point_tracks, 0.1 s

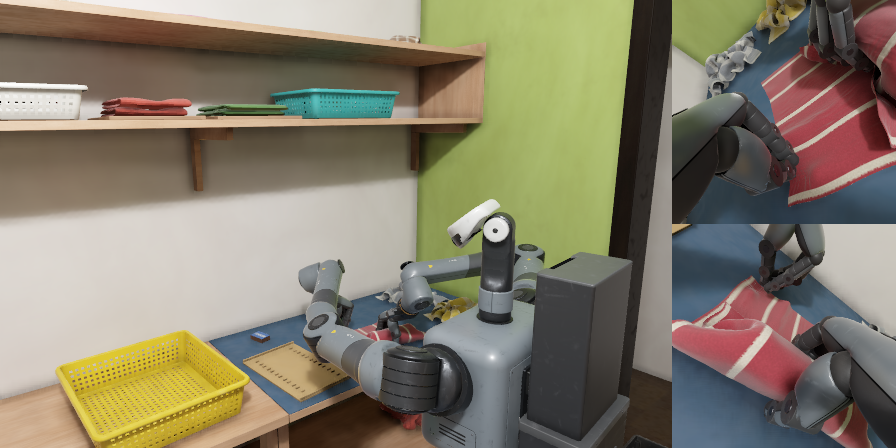R 159 359 1447, -1 97 25, -47 -22 85, 30, tips 17 24 124, 26 69 125, 6 71 125, -17 95 121. L 17 334 1532, -2 97 26, -77 15 -62, 0, tips 16 -41 123, 24 -50 125, 6 -49 124, -13 -47 121. Base. Camera 663, -2 -98 -20
0: (389.4, 305.3, 1.417)
1: (392.6, 345.9, 1.425)
2: (383.3, 338.7, 1.468)
3: (0.017, 0.024, 0.124)
4: (0.026, 0.069, 0.125)
5: (0.006, 0.071, 0.125)
6: (-0.017, 0.095, 0.121)
10: (341.2, 292.8, 1.501)
11: (337.8, 328.7, 1.526)
12: (342.6, 326.9, 1.538)
13: (0.016, -0.041, 0.123)
14: (0.024, -0.050, 0.125)
15: (0.006, -0.049, 0.124)
16: (-0.013, -0.047, 0.121)
base: (0.000, 0.000, 0.000)

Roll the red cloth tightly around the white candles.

0: (389.4, 305.5, 1.417)
1: (392.5, 345.9, 1.426)
2: (383.5, 338.9, 1.467)
4: (0.025, 0.068, 0.125)
5: (0.006, 0.069, 0.124)
10: (341.1, 292.3, 1.501)
11: (337.7, 328.2, 1.525)
12: (342.6, 326.3, 1.538)
13: (0.018, -0.053, 0.119)
14: (0.024, -0.044, 0.122)
15: (0.006, -0.048, 0.123)
16: (-0.013, -0.051, 0.121)
